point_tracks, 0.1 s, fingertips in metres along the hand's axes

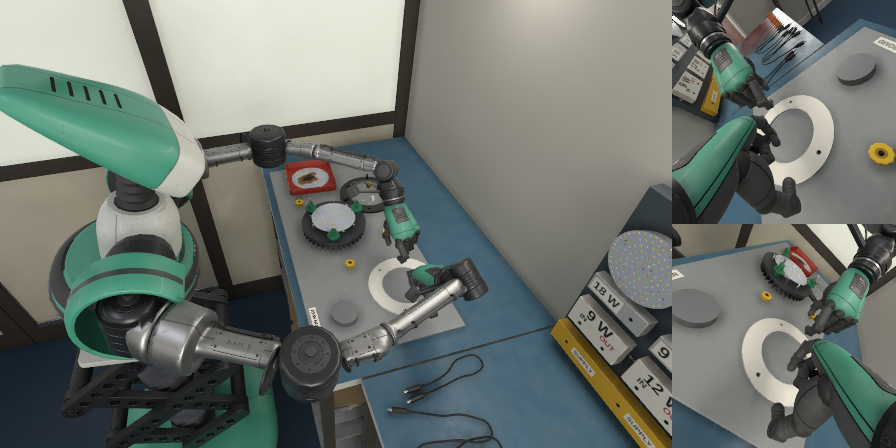R 199 184 923, 1 74 67, -32 -63 70, 30, tips 15 15 109, 16 76 107, 6 44 74, -10 40 66, -21 39 59. L 154 77 1032, 1 74 67, -36 -63 69, 29, tips 16 -16 107, 16 -77 107, 6 -44 74, -10 -40 66, -21 -39 60. Base. Camera 1605, -1 -74 -67
0: (426.3, 266.8, 0.843)
1: (424.0, 308.7, 0.906)
2: (414.1, 292.5, 0.941)
3 thumb: (0.015, 0.015, 0.109)
4 index: (0.016, 0.076, 0.107)
5 middle: (0.006, 0.044, 0.074)
6 ring: (-0.010, 0.040, 0.066)
7 little: (-0.021, 0.039, 0.059)
10: (397.4, 218.4, 0.951)
11: (388.6, 246.0, 1.049)
12: (397.3, 258.6, 1.015)
13 thumb: (0.016, -0.016, 0.107)
14 index: (0.016, -0.077, 0.107)
15 middle: (0.006, -0.044, 0.074)
16 ring: (-0.010, -0.040, 0.066)
17 little: (-0.021, -0.039, 0.060)
base: (0.000, 0.000, 0.000)

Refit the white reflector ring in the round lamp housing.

0: (429.7, 264.2, 0.854)
1: (427.9, 305.4, 0.918)
2: (417.2, 289.8, 0.952)
3 thumb: (0.016, 0.016, 0.107)
4 index: (0.016, 0.078, 0.108)
5 middle: (0.007, 0.044, 0.074)
6 ring: (-0.010, 0.040, 0.067)
7 little: (-0.021, 0.039, 0.060)
10: (396.4, 223.7, 0.961)
11: (388.0, 250.3, 1.060)
12: (396.5, 263.0, 1.026)
14 index: (0.016, -0.078, 0.107)
16 ring: (-0.010, -0.041, 0.066)
17 little: (-0.021, -0.039, 0.059)
